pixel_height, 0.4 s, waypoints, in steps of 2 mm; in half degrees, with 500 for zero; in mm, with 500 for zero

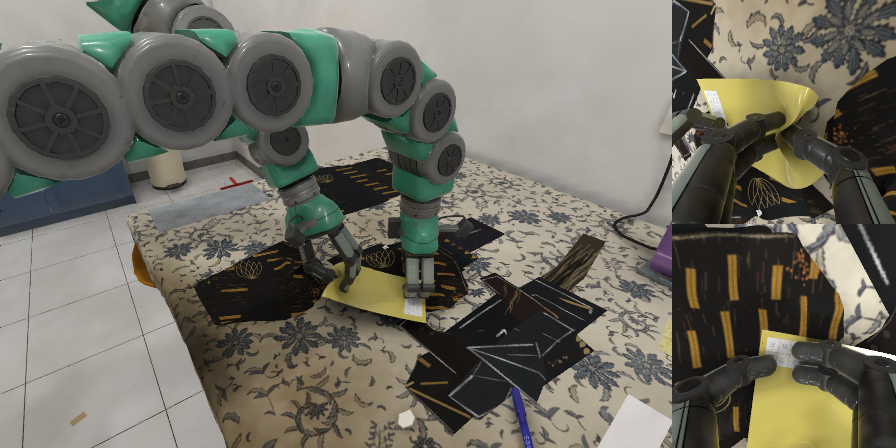R 123 422 487, 0 100 -3, 1 -3 -100, 12, tips 0 -15 129, 12 14 130, -12 14 130. L 2 390 467, 38 90 -22, -87 43 25, 0, tips 0 5 143, 12 -6 146, -12 -9 145. Camera 1180, -1 52 86, 100 1 0

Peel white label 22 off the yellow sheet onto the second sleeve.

R410290374500500500499t500499499i500500500m500500500 L340280395t500496498i500504498m500502499
